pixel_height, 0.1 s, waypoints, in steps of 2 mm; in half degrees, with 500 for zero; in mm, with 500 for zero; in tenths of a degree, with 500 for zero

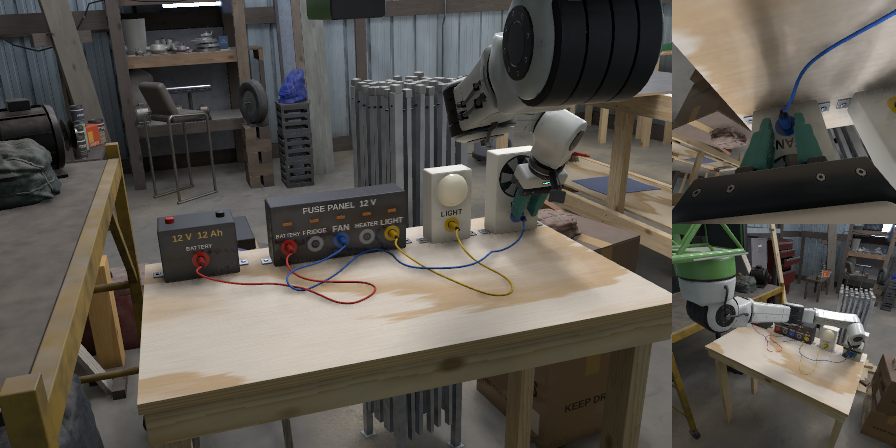R 394 436 1285, -12 86 49, -97 0 -25, 28. Base. Camera 1318, -2 33 94, 100 5 0

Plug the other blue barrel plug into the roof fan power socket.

R526204448500500500500 B500499500
